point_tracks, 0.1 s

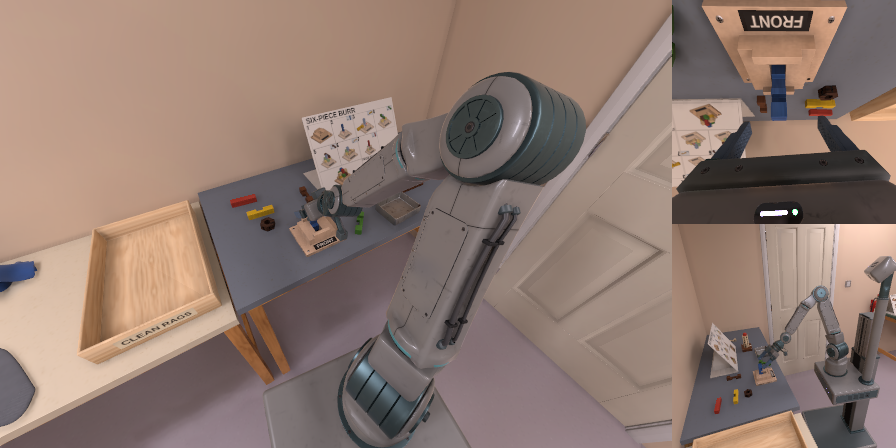R -72 -53 770, -42 0 91, -82 44 -38, 95. Base. Camera 635, 0 -70 -71
0: (326.8, 203.3, 0.662)
1: (327.0, 198.6, 0.792)
2: (295.3, 213.9, 0.749)
base: (0.000, 0.000, 0.000)

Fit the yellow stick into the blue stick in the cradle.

0: (319.1, 195.4, 0.672)
1: (317.8, 192.7, 0.806)
2: (289.1, 217.9, 0.749)
